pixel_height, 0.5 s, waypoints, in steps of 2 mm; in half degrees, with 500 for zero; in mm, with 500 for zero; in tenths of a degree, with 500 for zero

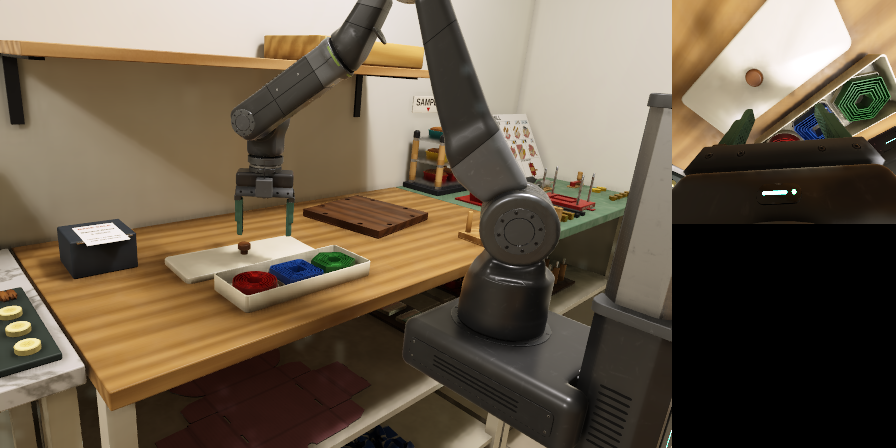R -127 324 969, 0 100 0, 100 0 8, 87. Base. Camera 1270, 2 30 95, 100 -6 0

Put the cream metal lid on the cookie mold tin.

R245228465500434500500 B500500500
